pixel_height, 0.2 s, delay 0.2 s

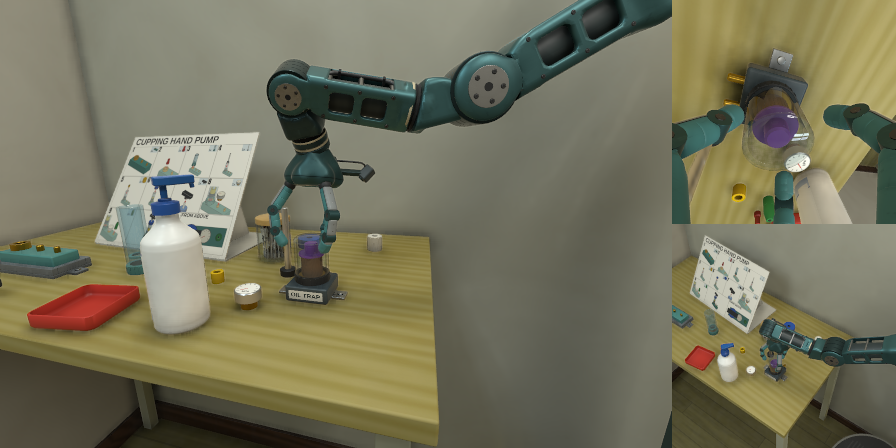R -47 157 515, -8 98 -16, -46 -18 -87, 77, tips 0 -47 153, 41 23 152, -41 23 152. Base. Camera 261, 0 24 97, 100 2 0

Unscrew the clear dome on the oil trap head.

R310254076500531501501t500500500i500501500m500501500 B500500500
